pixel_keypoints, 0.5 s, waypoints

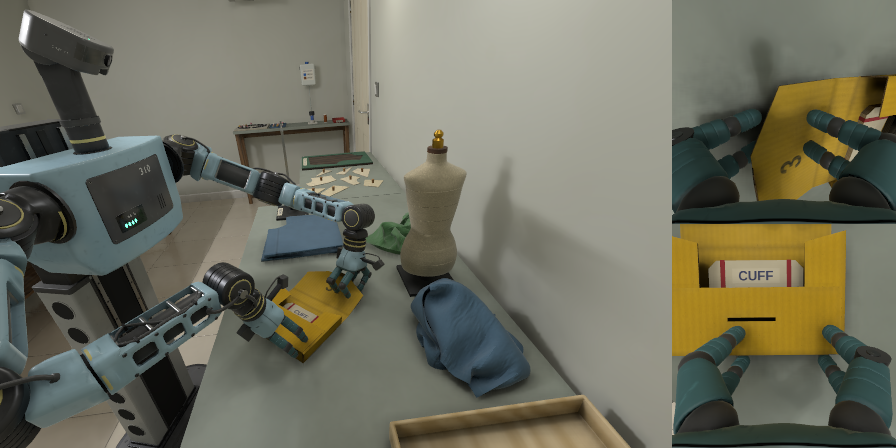R -120 251 687, 31 65 69, 79 23 -57, 80, tips 18 -48 131, 19 48 131, -19 48 131, -19 -48 131. L 32 194 844, -12 96 23, -60 12 -79, 40, tips 19 28 112, 19 -28 112, -19 -28 112, -19 28 112. Base. Camera 564, -6 -89 -45

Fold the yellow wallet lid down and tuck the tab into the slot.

R422630501435655495460679507t499503501i500498501m500500501r500499501 L512544480502610491513601480t500493497i500506497m500505497r500494497 B500500500
